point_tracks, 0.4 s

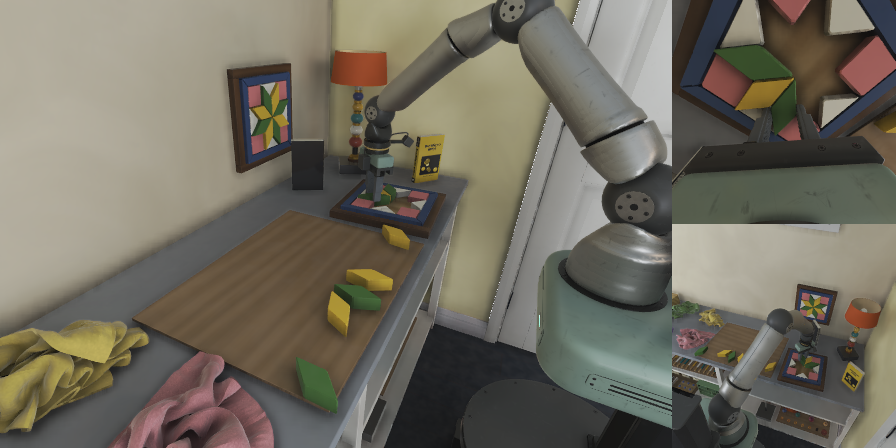R 103 -83 1045, -3 89 46, 36 44 -82, 35. Base. Camera 446, 3 -89 -46
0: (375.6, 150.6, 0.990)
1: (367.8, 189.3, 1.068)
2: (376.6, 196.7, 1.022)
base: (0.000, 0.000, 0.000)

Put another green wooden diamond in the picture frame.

0: (375.6, 150.7, 0.990)
1: (366.6, 188.4, 1.074)
2: (377.9, 197.8, 1.016)
